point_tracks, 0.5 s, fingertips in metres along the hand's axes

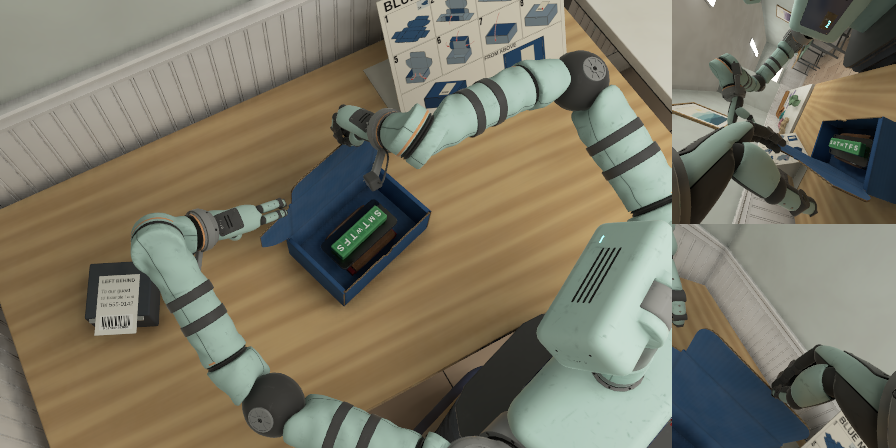R 15 -140 1170, -13 26 96, -69 -72 10, 0, tips 13 39 103, 17 45 105, 4 40 103. L -125 -5 1171, 24 -3 97, -88 42 23, 71, tips 13 3 105, 18 -81 105, 4 -81 106. Base. Camera 1323, -2 -41 -91
0: (356.1, 108.8, 1.055)
1: (348.4, 143.0, 1.169)
2: (340.1, 134.4, 1.171)
3 thumb: (0.013, 0.039, 0.103)
4 index: (0.017, 0.045, 0.105)
5 middle: (0.004, 0.040, 0.103)
10: (231.9, 221.9, 1.055)
11: (236.2, 231.6, 1.181)
12: (283.1, 208.4, 1.161)
13 thumb: (0.013, 0.003, 0.105)
14 index: (0.018, -0.081, 0.105)
15 middle: (0.004, -0.081, 0.106)
base: (0.000, 0.000, 0.000)

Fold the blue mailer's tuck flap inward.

0: (379.5, 149.7, 1.092)
1: (363.2, 171.9, 1.208)
2: (355.4, 162.8, 1.207)
3 thumb: (0.015, 0.053, 0.097)
4 index: (0.017, 0.034, 0.100)
5 middle: (0.004, 0.035, 0.102)
10: (231.6, 221.2, 1.056)
11: (235.9, 231.1, 1.183)
12: (282.8, 207.8, 1.162)
14 index: (0.018, -0.081, 0.106)
